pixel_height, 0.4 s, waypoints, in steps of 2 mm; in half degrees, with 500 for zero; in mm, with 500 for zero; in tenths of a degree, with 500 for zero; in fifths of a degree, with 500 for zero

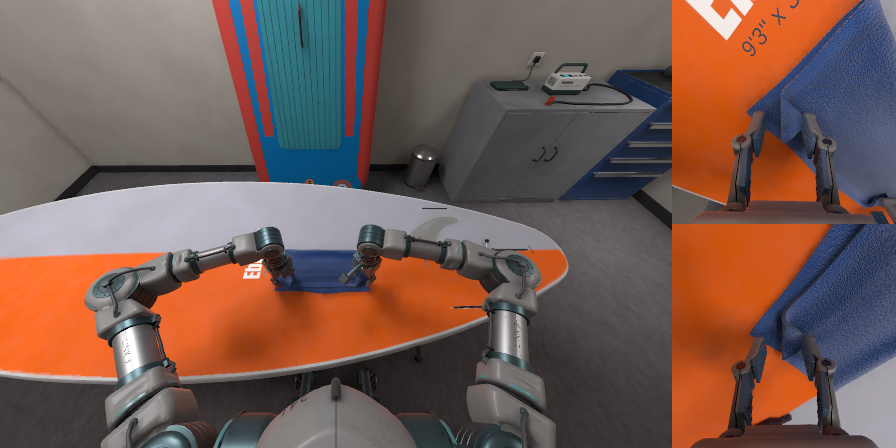R 92 701 329, 0 100 0, -71 0 71, 41. L -172 705 324, 1 100 0, 71 -1 70, 41. Base. Head 0 51. Camera 1586, 0 78 62, 100 0 0

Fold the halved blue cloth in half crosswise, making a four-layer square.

R367274462500500500503 L278275461500500501503 B500500500
